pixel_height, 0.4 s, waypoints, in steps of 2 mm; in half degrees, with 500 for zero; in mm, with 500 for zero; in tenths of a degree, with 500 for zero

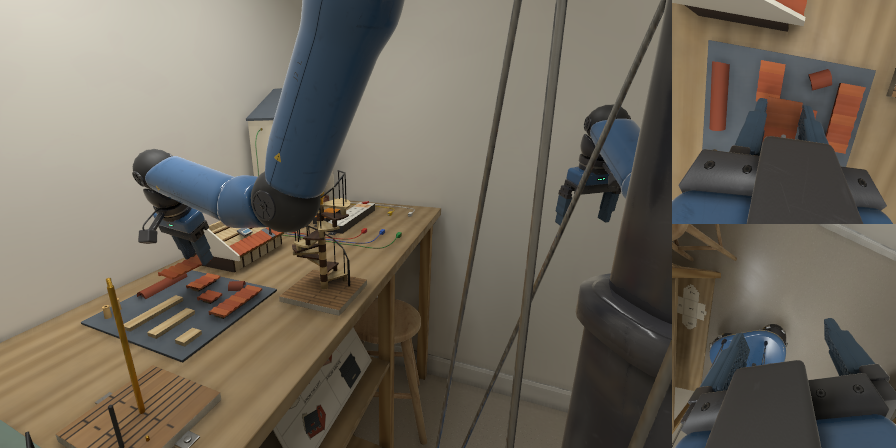R 576 283 843, 4 99 16, 100 -5 5, 94. L -325 309 771, 7 93 37, 89 11 -45, 41. Base. Camera 1235, -1 31 95, 100 4 0

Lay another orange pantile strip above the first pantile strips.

R582217476 L227222478510499521490
